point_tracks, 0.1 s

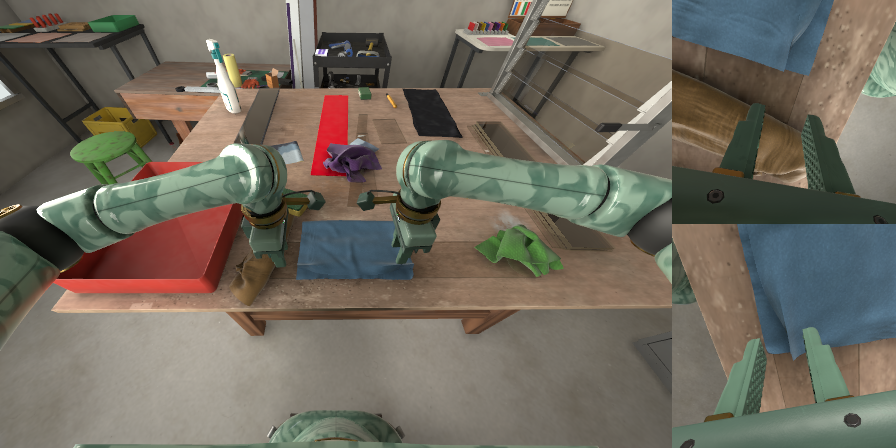R 135 56 487, 0 65 76, -6 -76 65, 31. L -115 62 481, 0 64 77, 5 77 -64, 31. Base. Head 0 50. Camera 493, 0 -64 -77
0: (413.0, 210.6, 0.396)
1: (401.5, 259.9, 0.471)
2: (395.8, 239.8, 0.504)
10: (267.0, 214.6, 0.388)
11: (279.1, 263.4, 0.464)
12: (281.5, 242.6, 0.497)
base: (0.000, 0.000, 0.000)
head: (0.002, 0.873)

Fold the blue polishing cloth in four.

0: (414.4, 201.2, 0.406)
1: (404.6, 250.8, 0.481)
2: (395.7, 232.0, 0.513)
10: (278.4, 213.8, 0.384)
11: (290.4, 262.9, 0.461)
12: (288.7, 242.4, 0.493)
